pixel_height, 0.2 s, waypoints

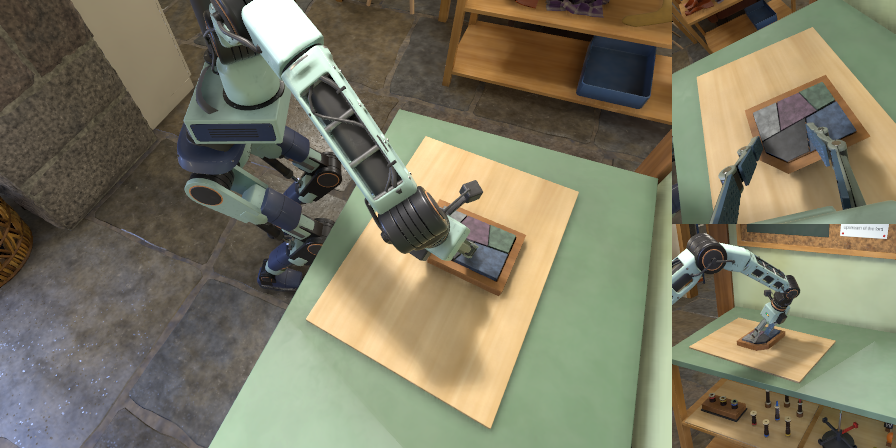R 164 670 384, 35 85 40, 75 0 -66, 76. Base. Camera 731, -6 85 53, 100 7 0

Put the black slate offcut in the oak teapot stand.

R447234066500501501508 B501500500
